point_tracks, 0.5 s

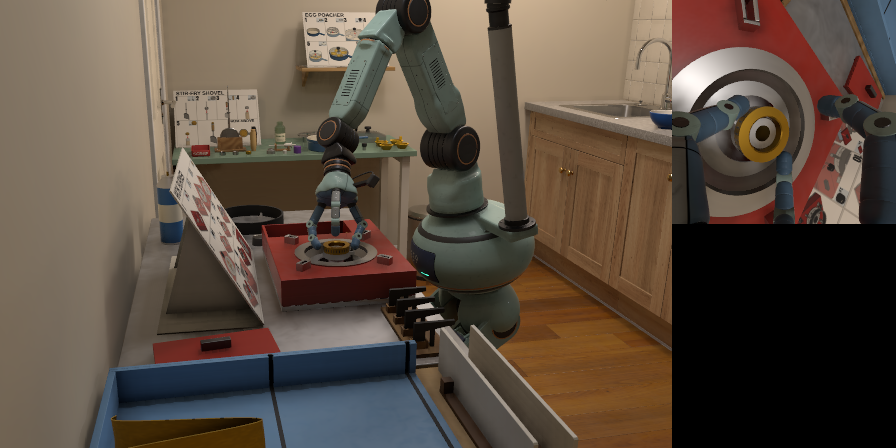R 0 31 1382, -2 90 -43, -88 -22 -43, 73, tips 0 -45 147, 38 22 147, -39 23 147. Base. Camera 535, 0 -96 -29
0: (335.9, 187.5, 1.434)
1: (354.2, 242.4, 1.402)
2: (315.3, 233.0, 1.362)
3: (0.000, -0.045, 0.147)
4: (0.038, 0.022, 0.147)
5: (-0.039, 0.023, 0.147)
base: (0.000, 0.000, 0.000)

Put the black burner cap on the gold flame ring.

0: (336.0, 171.2, 1.424)
1: (354.3, 226.1, 1.391)
2: (315.2, 216.1, 1.352)
3: (0.000, -0.044, 0.147)
